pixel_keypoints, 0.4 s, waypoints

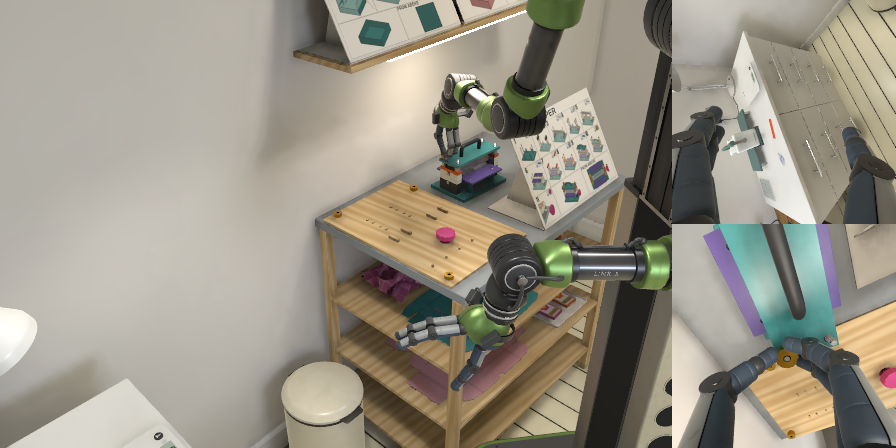R 335 -217 1963, 7 87 49, 40 43 -81, 10, tips 0 -14 143, 12 7 144, -12 18 147. L 166 238 1117, -73 59 35, 69 62 39, 126, tips 0 75 145, 12 -74 147, -12 -74 147. Base. Camera 996, -6 -85 -52

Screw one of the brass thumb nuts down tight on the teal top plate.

R607336497602390497614392499t500496500i500504500m500504500 L649649500620737500566670500i500500500m500500500 B500500500
